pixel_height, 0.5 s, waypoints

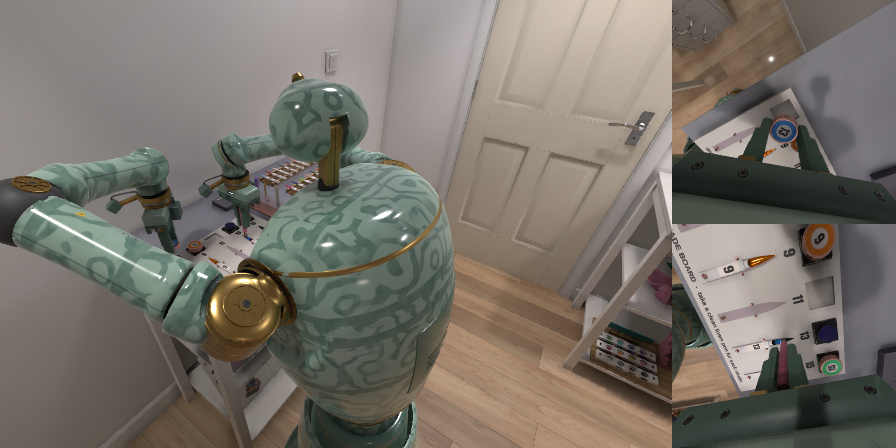R -241 551 753, 1 100 -1, -82 1 58, 11. L -398 544 645, 0 100 0, -22 0 97, 36. Base. Camera 625, 2 59 81, 100 -3 0

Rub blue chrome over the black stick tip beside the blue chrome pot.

R243222071500500501489 L170242081500500500486 B500500500
